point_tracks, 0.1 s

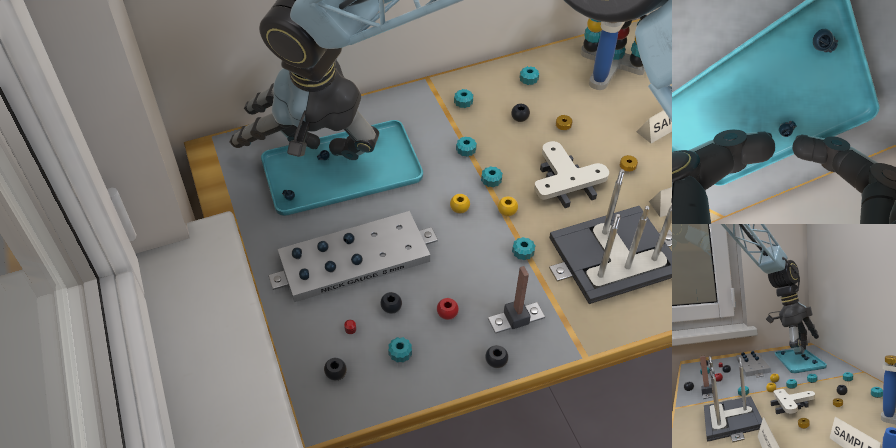R -16 -113 1245, 7 45 89, -95 -25 21, 15, tips 0 -20 157, 30 124 157, 0 18 160, -30 125 157. Base. Camera 1715, -8 -62 -78
0: (316.4, 98.2, 1.138)
1: (335.3, 148.6, 1.241)
2: (313.0, 143.2, 1.248)
3: (0.000, -0.020, 0.157)
4: (0.030, 0.124, 0.157)
5: (0.000, 0.018, 0.160)
6: (-0.030, 0.125, 0.157)
base: (0.000, 0.000, 0.000)

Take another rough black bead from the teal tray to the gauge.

0: (315.0, 94.1, 1.143)
1: (333.4, 145.1, 1.246)
2: (311.1, 139.6, 1.253)
3: (0.000, -0.020, 0.158)
